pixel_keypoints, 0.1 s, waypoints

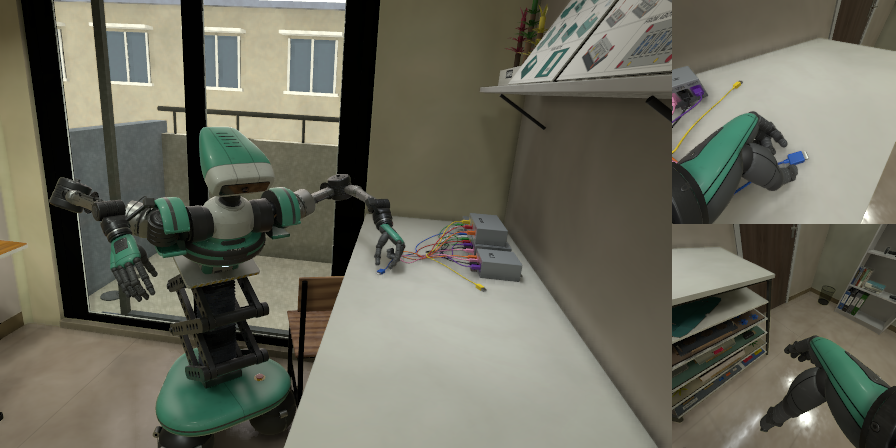R -476 150 1156, 40 83 39, 27 30 -91, 96, tips 15 -12 123, 21 106 124, 4 106 125, -13 107 122, -28 104 102. L 159 128 1464, -36 91 -22, -82 -20 53, 18, tips 15 -24 124, 15 -70 125, 7 -43 74, -10 -40 66, -22 -39 59. Base. Camera 568, 5 -96 -29

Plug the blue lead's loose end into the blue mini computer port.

R289530500318572500314601500 L558514498539561500552567496t499500500i500501500m500500499r500501499l500500500 B500500500
